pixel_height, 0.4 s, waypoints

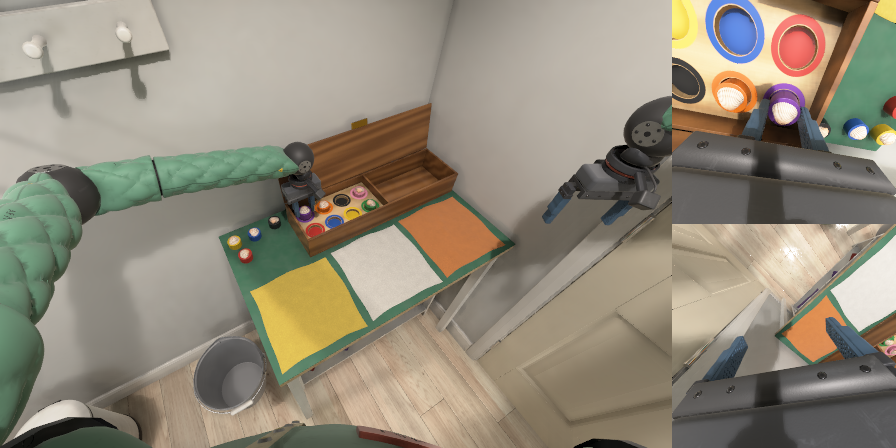R 495 470 405, 0 100 0, -100 0 4, 110. L -104 731 661, 0 100 0, -87 0 -50, 40. Base. Head 2 50. Camera 813, 0 77 64, 100 0 0

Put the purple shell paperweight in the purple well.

R578216343 L304211074500500500494 B500500500
